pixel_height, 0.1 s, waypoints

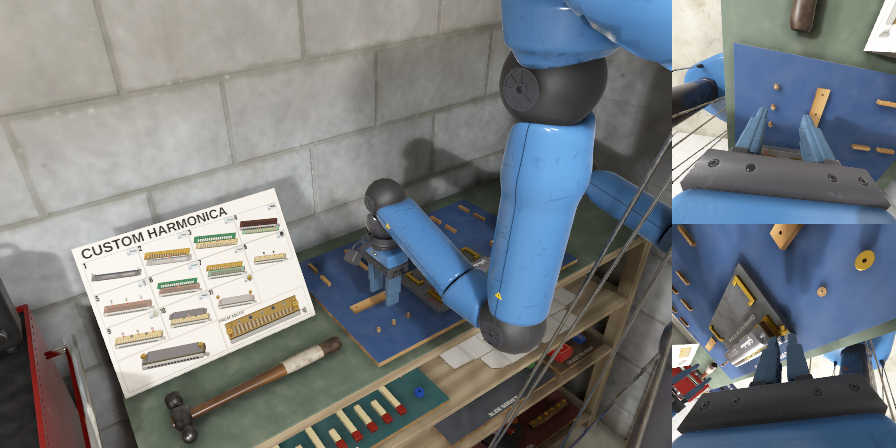R 400 677 982, -48 88 -2, 88 48 2, 14. L 69 665 832, -1 100 0, -52 0 85, 46. Base. Camera 757, -2 51 86, 100 5 0

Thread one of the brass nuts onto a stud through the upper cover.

R508254056500499500500 L383291092499500502500 B500500500
